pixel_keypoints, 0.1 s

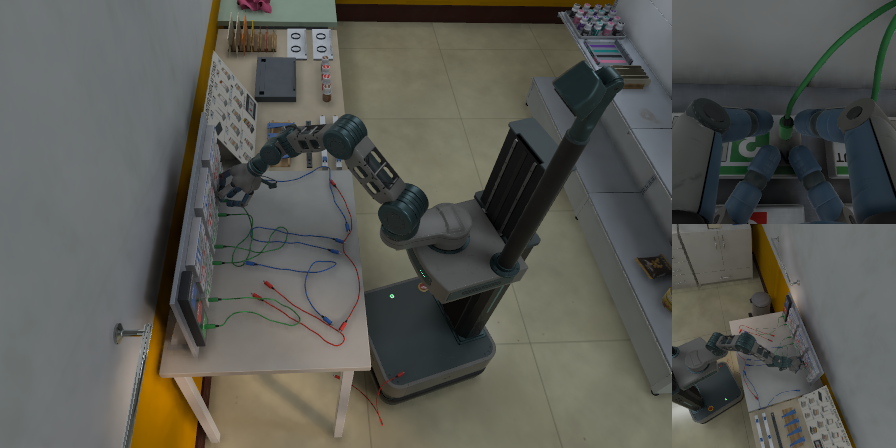R -370 -93 1689, -68 51 53, -43 31 -85, 27, tips 0 -26 157, 25 0 157, 0 20 155, -18 0 154. Base. Camera 2189, 4 -61 -79

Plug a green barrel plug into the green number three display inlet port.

R412427497396453499385460494t500500500i502500501m500510504r487500505
